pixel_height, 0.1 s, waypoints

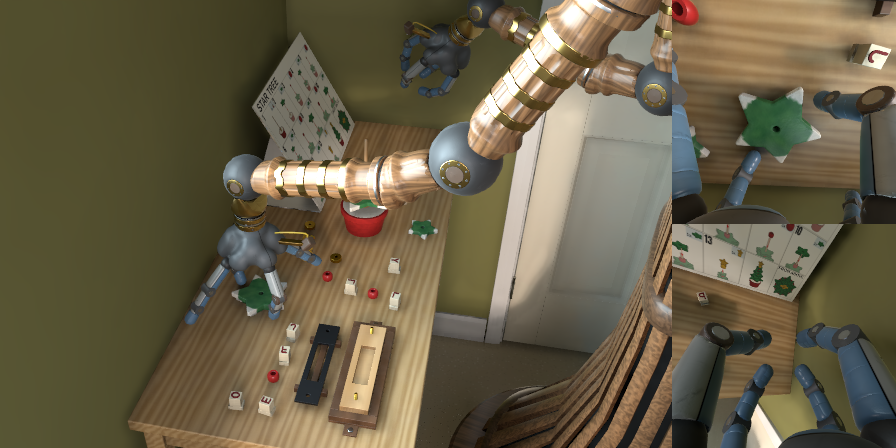R 194 812 1668, -45 78 43, 69 -1 73, 51, tips 0 -35 179, 35 0 179, 0 35 179, -35 0 179. L -161 1010 1100, 0 100 0, 59 0 -81, 104, tips 0 62 179, 145 0 158, 0 -62 179, -146 0 158. Base. Camera 1034, 0 60 80, 100 0 0

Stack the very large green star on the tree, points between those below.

R415076222500500500501t500499500i500500499m500500500r500500500 L261294022500486500501t500500500i501500499m500499500r499500500 B500500500
